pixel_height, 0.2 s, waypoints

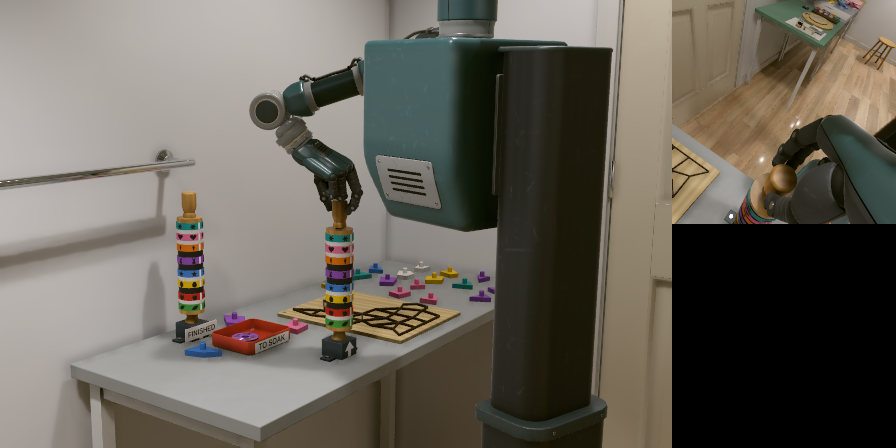R 8 257 1595, 14 95 27, 90 -1 -44, 25, tips 15 27 125, 23 67 125, 6 68 126, -10 41 66, -21 39 60. Base. Camera 557, 0 18 98, 100 0 0

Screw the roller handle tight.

R338204299501518499483t501514496i499494498m500492497r500500497l500500497 B500499500
